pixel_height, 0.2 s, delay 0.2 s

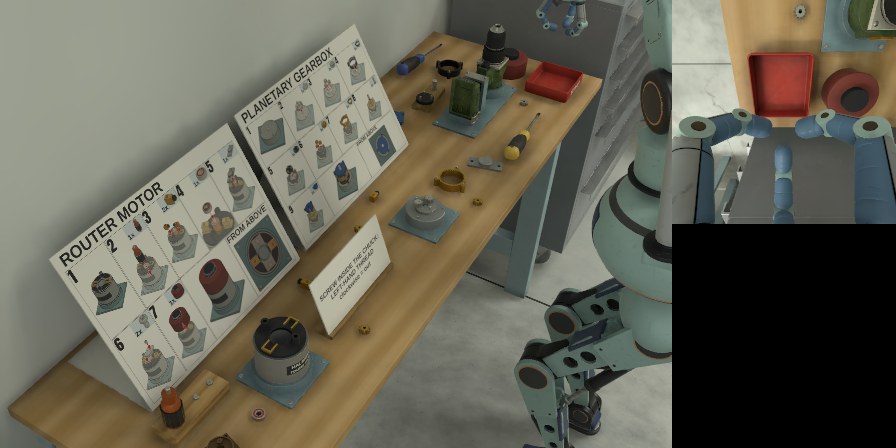R 545 933 1778, 0 100 -1, -46 1 89, 25, tips 0 -21 132, 18 10 132, -18 10 132. Base. Camera 1086, 0 66 75, 100 0 0

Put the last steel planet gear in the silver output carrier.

R544052115500471500498t500501500i499500500m500500500 B500500500
